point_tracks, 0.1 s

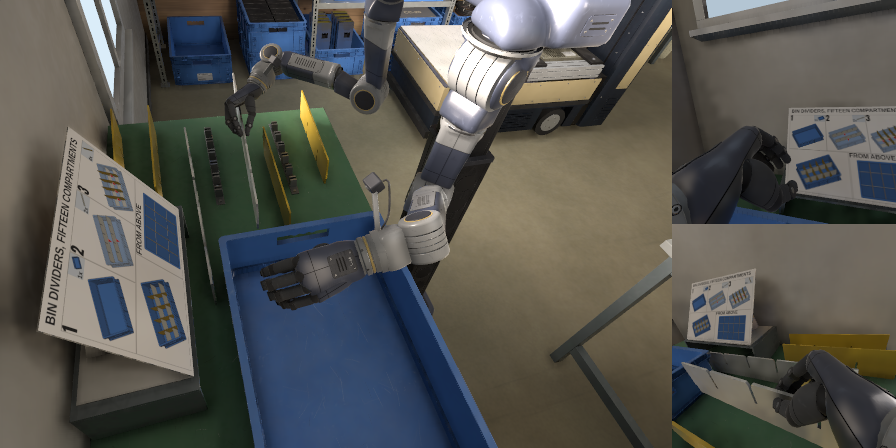R -260 -259 1159, 9 99 6, -91 10 -40, 0, tips 15 37 124, 21 53 126, 4 52 125, -13 48 122, -28 49 109. L -94 77 665, -76 24 60, 57 -19 80, 25, tips 15 -27 124, 21 -67 125, 4 -67 125, -12 -67 122, -28 -70 109. Base. Camera 905, 11 -65 -76
0: (237.3, 86.6, 1.151)
1: (245.3, 130.2, 1.163)
2: (238.0, 130.3, 1.154)
3: (0.015, 0.037, 0.124)
4: (0.021, 0.053, 0.126)
5: (0.004, 0.052, 0.125)
6: (-0.013, 0.048, 0.122)
7: (-0.028, 0.049, 0.109)
10: (333.3, 256.6, 0.592)
11: (285.9, 267.0, 0.682)
12: (266.7, 275.0, 0.647)
13: (0.015, -0.027, 0.124)
14: (0.021, -0.067, 0.125)
15: (0.004, -0.067, 0.125)
16: (-0.012, -0.067, 0.122)
17: (-0.028, -0.070, 0.109)
base: (0.000, 0.000, 0.000)

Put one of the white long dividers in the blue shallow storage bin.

0: (236.0, 72.0, 1.118)
1: (244.3, 117.0, 1.128)
2: (236.9, 117.0, 1.120)
3: (0.016, 0.052, 0.119)
4: (0.020, 0.044, 0.122)
5: (0.004, 0.051, 0.124)
6: (-0.012, 0.045, 0.121)
10: (333.2, 256.6, 0.592)
11: (285.7, 267.0, 0.682)
12: (266.7, 274.9, 0.647)
13: (0.015, -0.027, 0.125)
